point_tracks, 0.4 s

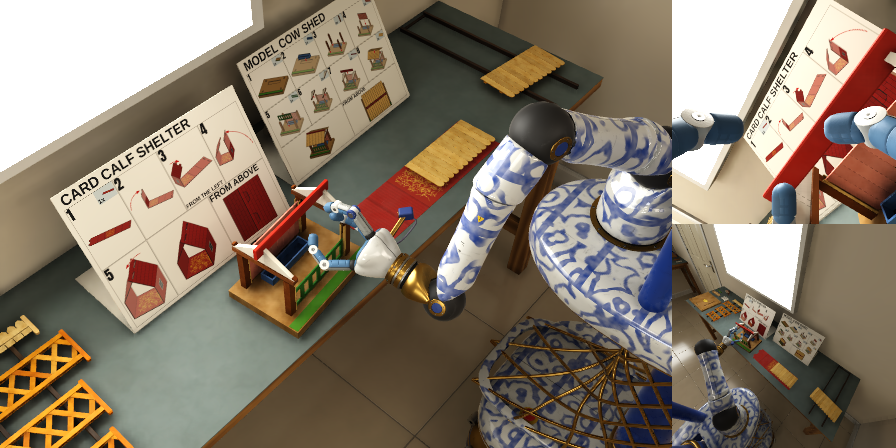R -20 -7 1346, -81 -54 23, -16 58 80, 58, tips 0 -37 138, 32 19 138, -32 19 138. Base. Camera 1207, 0 -66 -75
0: (379.4, 256.0, 1.319)
1: (326.9, 205.8, 1.315)
2: (320.4, 231.6, 1.378)
3: (0.000, -0.037, 0.138)
4: (0.032, 0.019, 0.138)
5: (-0.032, 0.019, 0.138)
base: (0.000, 0.000, 0.000)

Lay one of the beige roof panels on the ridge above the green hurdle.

0: (379.3, 256.1, 1.319)
1: (330.6, 191.0, 1.281)
2: (317.2, 244.5, 1.411)
3: (0.000, -0.082, 0.147)
4: (0.070, 0.041, 0.147)
5: (-0.070, 0.041, 0.147)
